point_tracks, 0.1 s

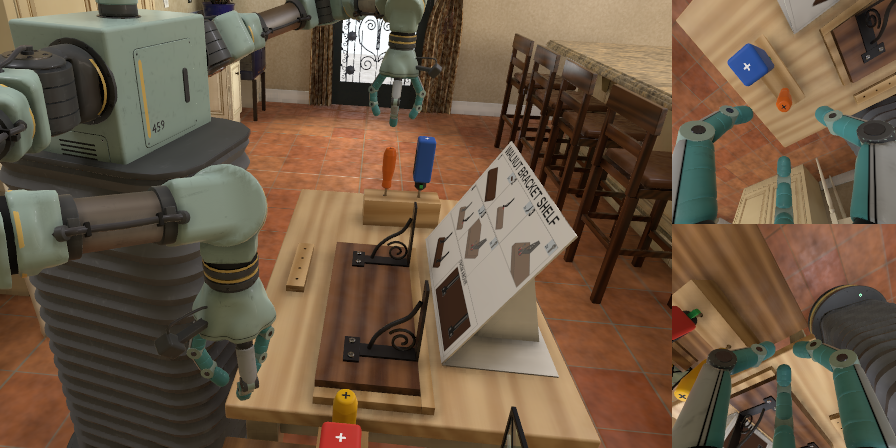R -121 191 611, -4 88 47, -43 -44 79, 24, tips 0 -20 146, 17 10 146, -18 10 146. L 137 -256 1150, -5 87 49, -14 48 -86, 80, tips 0 48 146, 41 -24 147, -42 -24 147. Base. Camera 589, 4 -88 -47
0: (232.4, 298.2, 0.555)
1: (242.7, 389.1, 0.594)
2: (233.0, 364.5, 0.629)
3: (0.000, -0.020, 0.146)
4: (0.017, 0.010, 0.146)
5: (-0.018, 0.010, 0.146)
10: (399.1, 60.5, 1.090)
11: (392.5, 119.9, 1.107)
12: (394.2, 107.5, 1.193)
13: (0.000, 0.048, 0.146)
14: (0.041, -0.024, 0.147)
15: (-0.042, -0.024, 0.147)
base: (0.000, 0.000, 0.000)

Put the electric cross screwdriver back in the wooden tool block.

done
